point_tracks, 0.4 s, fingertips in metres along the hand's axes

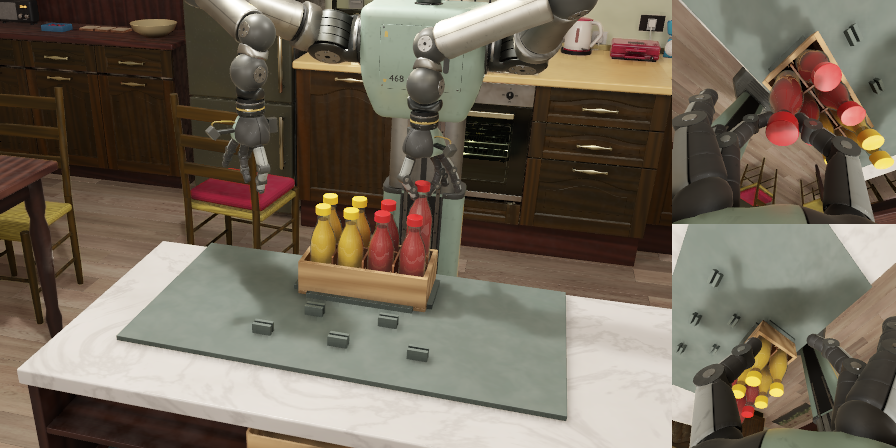R -177 -95 1574, -1 91 41, -49 -36 79, 53, tips 0 -36 145, 23 102 129, 0 35 147, -23 103 129. L 187 -72 1589, 2 91 42, -87 22 -44, 19, tips 0 19 144, 23 -79 144, 0 -18 146, -23 -79 145. Base. Camera 824, 1 -91 -41
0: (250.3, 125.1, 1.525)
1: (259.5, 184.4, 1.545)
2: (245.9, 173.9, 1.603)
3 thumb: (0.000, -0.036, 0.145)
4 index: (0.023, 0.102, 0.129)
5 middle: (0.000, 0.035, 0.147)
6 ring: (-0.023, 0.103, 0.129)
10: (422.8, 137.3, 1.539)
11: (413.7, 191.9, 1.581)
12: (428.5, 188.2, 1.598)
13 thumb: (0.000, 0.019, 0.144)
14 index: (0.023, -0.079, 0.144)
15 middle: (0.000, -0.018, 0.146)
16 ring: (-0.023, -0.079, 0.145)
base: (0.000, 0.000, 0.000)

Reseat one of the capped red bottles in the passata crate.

0: (250.3, 125.2, 1.525)
1: (259.5, 184.5, 1.545)
2: (245.9, 173.9, 1.603)
6 ring: (-0.023, 0.103, 0.128)
10: (424.1, 115.5, 1.522)
11: (417.7, 170.6, 1.568)
12: (427.1, 168.4, 1.578)
13 thumb: (0.000, -0.012, 0.129)
14 index: (0.023, -0.078, 0.145)
15 middle: (0.000, 0.025, 0.118)
